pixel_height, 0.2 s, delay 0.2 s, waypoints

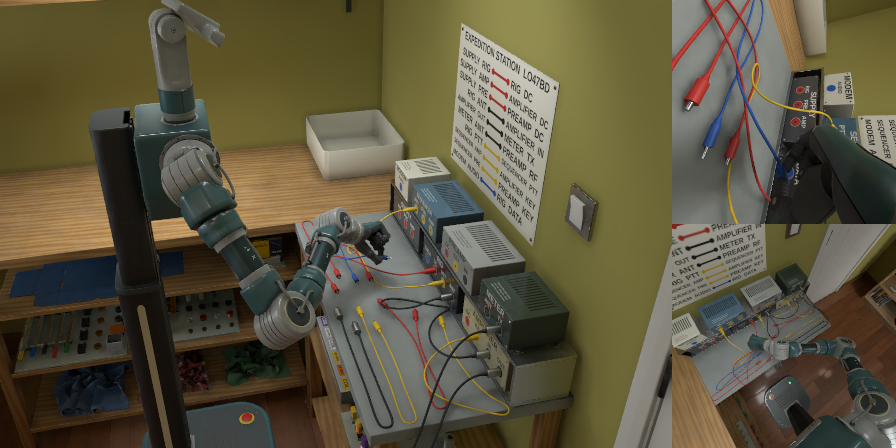R 111 955 1441, 64 76 -8, 15 -2 99, 1, tips 18 35 107, 18 57 108, 7 45 62, -10 43 56, -22 42 51. Base. Camera 1031, -1 51 86, 100 1 0

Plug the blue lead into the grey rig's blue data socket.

R402249078503460501499t503523484i505479485m500500500r500499500l501500500 B500500500
